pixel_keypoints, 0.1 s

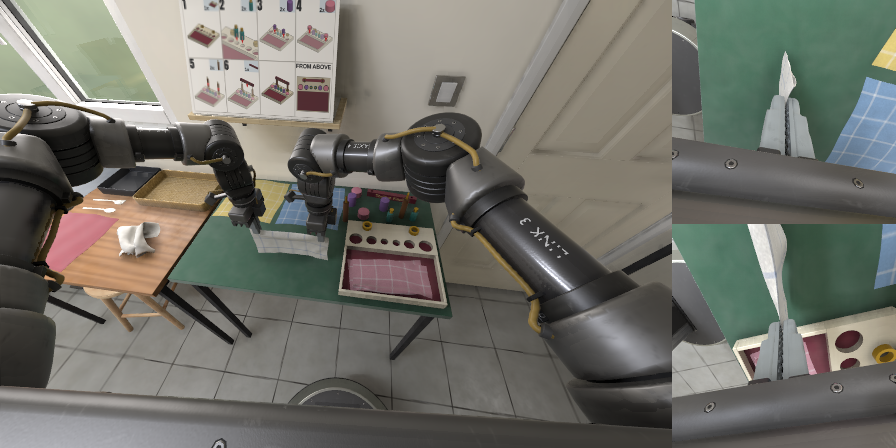R -44 38 672, 0 66 75, 15 -74 65, 2. L -245 15 692, 0 66 75, 15 -75 65, 2. Base. Head 3 49. Camera 1446, 0 -66 -75

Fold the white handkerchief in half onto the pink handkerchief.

R482466472484513480484508471 L405454474420497473418502482 B500500500
